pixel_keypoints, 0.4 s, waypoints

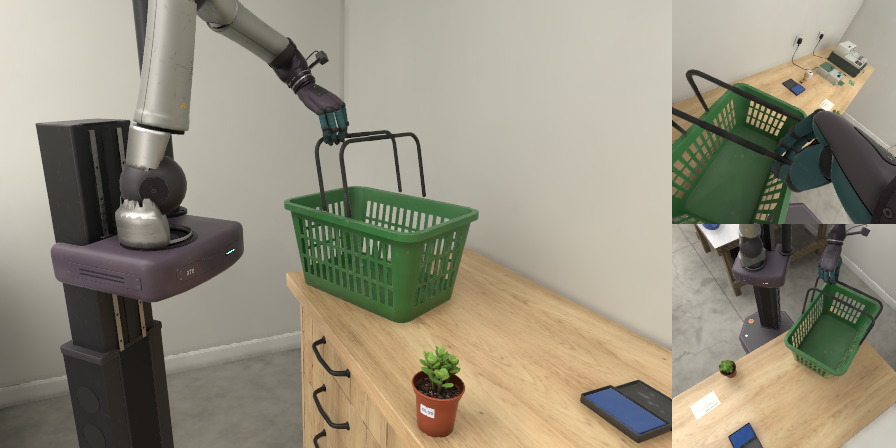R 3 -210 1163, 21 86 47, 70 20 -69, 6, tips 15 35 124, 20 56 125, 4 56 125, -13 51 122, -28 55 110. Camera 527, 0 -96 -28

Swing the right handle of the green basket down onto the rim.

R470315548479384544484385548t500505499i500498499m500499500r500499500l500499500
